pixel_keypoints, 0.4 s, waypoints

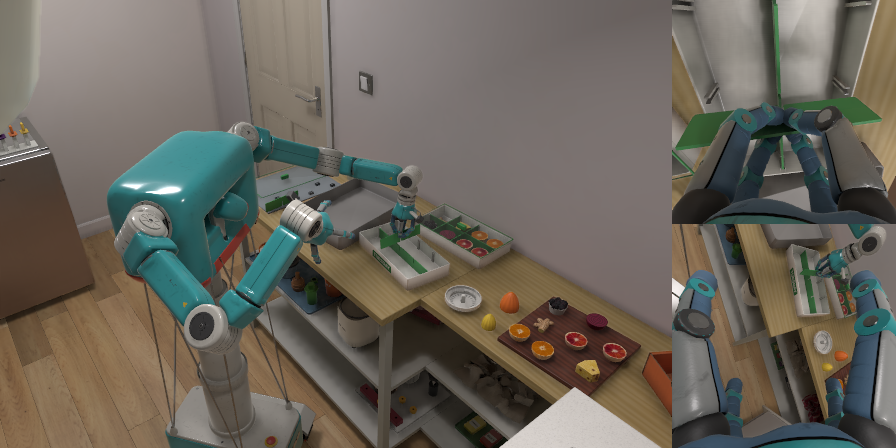R -32 19 1382, 19 12 97, 97 15 -21, 126, tips 0 -73 123, 72 0 123, 0 72 123, -72 0 123. L 223 35 1927, -8 86 51, -32 46 -83, 1, tips 0 7 121, 7 0 122, 0 -7 122, -7 0 122. Base. Camera 1172, -3 -84 -54

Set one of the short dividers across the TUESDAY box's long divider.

R475501500 L567474503563520505563517501t500481486i468500471m500530474r530500475 B500500500
